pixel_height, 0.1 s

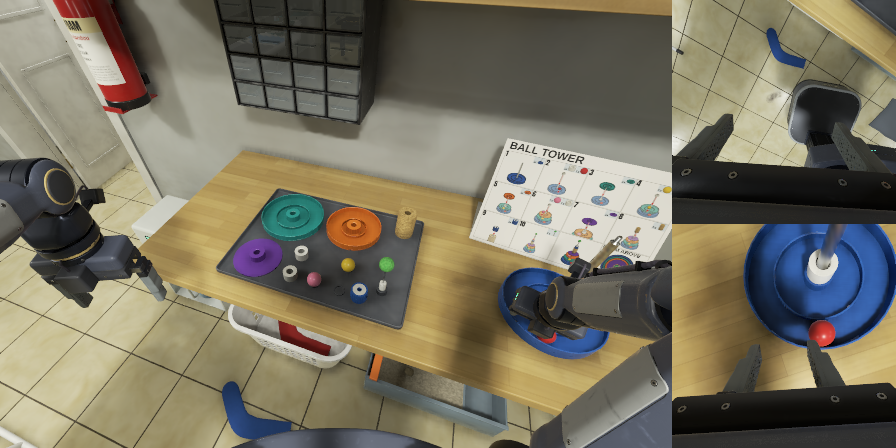R 413 597 317, 24 90 37, 83 1 -55, 50. L -355 441 273, 0 100 0, 100 0 10, 110. Base. Head 0 45. Camera 692, 0 71 71, 100 0 0

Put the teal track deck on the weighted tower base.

R503301104503492500509 L121295250500500500500 B500500500 E501500
